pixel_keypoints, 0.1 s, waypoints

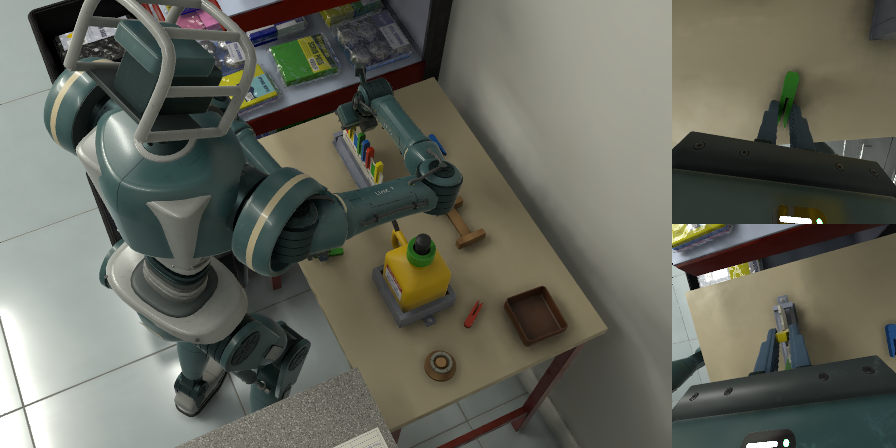R 41 -238 1858, -20 16 97, 91 -35 24, 15. L -32 64 1810, 19 48 86, 16 85 -51, 15. Base. Camera 1596, 1 -52 -86

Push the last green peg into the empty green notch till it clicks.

R528331507513356508520352506 L474503501485546502485534498 B500500500
